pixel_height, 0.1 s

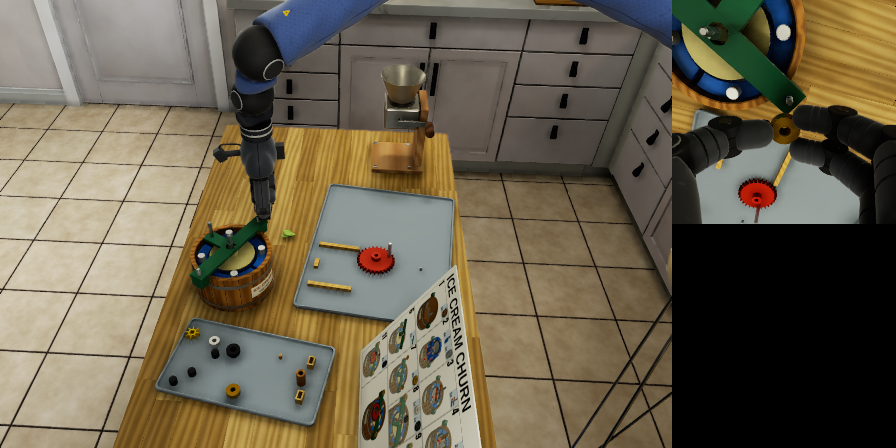R -140 796 928, 1 100 -1, -12 1 99, 14, tips 0 -20 158, 15 16 161, -15 16 161. Base. Camera 947, 1 67 74, 100 -1 0

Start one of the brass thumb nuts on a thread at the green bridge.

R263207144501500501486t500507497i500493496m500493496 B500500500
